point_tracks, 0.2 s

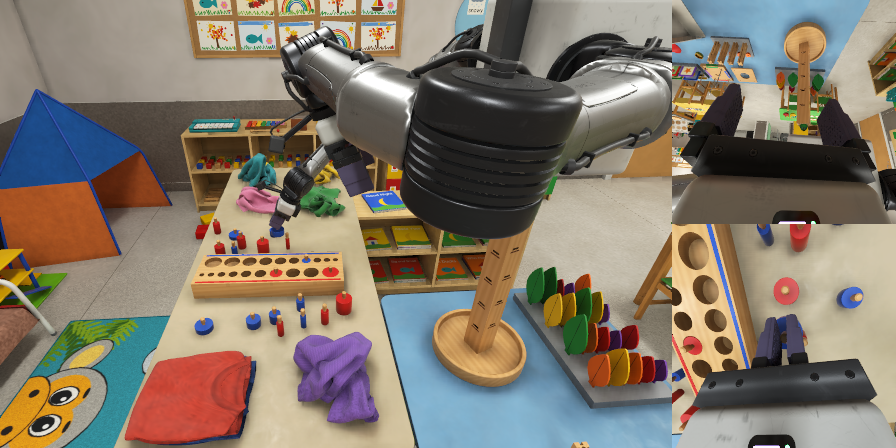R -203 -4 1237, -50 75 43, -4 -52 86, 10. L 39 -83 583, 40 80 44, 10 -51 85, 94. Base. Camera 754, 0 -86 -51
0: (290.7, 193.9, 1.186)
1: (274.3, 224.2, 1.224)
2: (275.2, 219.5, 1.250)
10: (328.7, 98.7, 0.530)
11: (361.0, 157.7, 0.631)
12: (358.0, 185.9, 0.534)
base: (0.000, 0.000, 0.000)

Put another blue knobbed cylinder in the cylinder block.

0: (280.8, 200.2, 1.148)
1: (264.4, 230.4, 1.191)
2: (265.2, 227.2, 1.208)
10: (328.8, 98.6, 0.530)
11: (361.0, 157.6, 0.631)
12: (358.1, 185.9, 0.534)
